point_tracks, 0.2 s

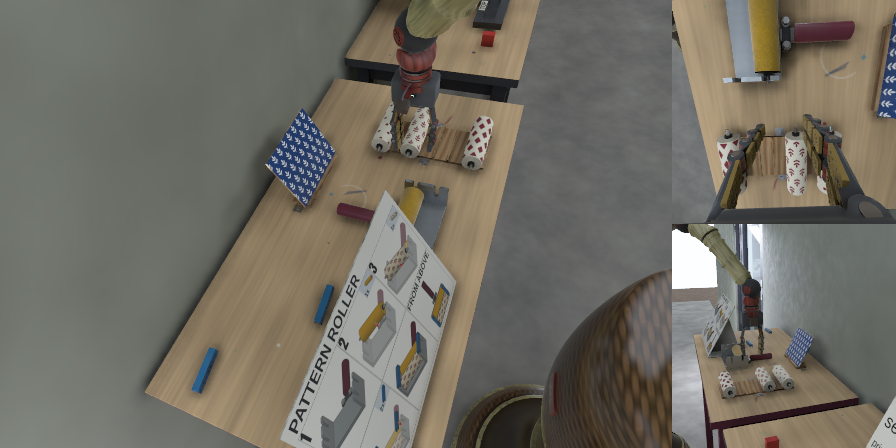R 185 -197 990, 13 58 81, -92 -24 32, 61. Base. Camera 839, -13 -57 -81
0: (414.1, 98.4, 0.893)
1: (430.2, 142.8, 0.977)
2: (396.6, 136.9, 1.003)
base: (0.000, 0.000, 0.000)

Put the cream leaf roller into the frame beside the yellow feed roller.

0: (415.9, 85.0, 0.922)
1: (431.3, 129.0, 1.007)
2: (398.7, 123.5, 1.032)
